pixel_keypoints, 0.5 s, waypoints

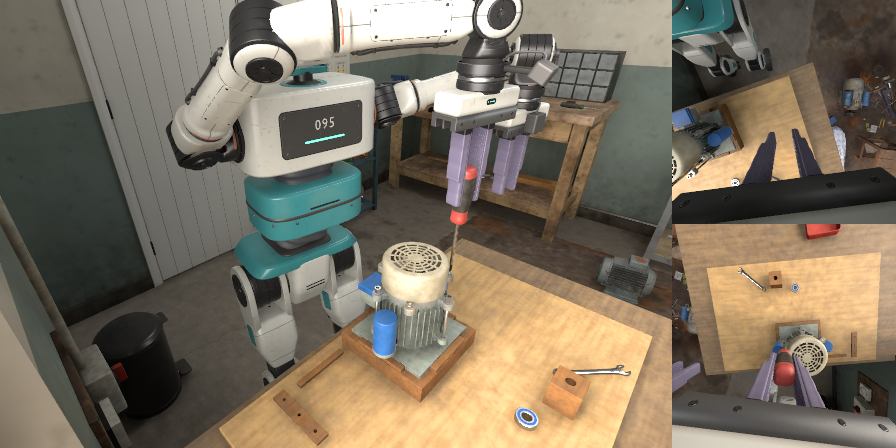R 208 -48 613, 3 87 49, -85 27 -45, 29. L 360 -83 800, 2 87 49, 83 -29 48, 30. Base. Camera 597, -2 -87 -49

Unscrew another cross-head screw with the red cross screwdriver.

R634349504630459481617457526 L678358500
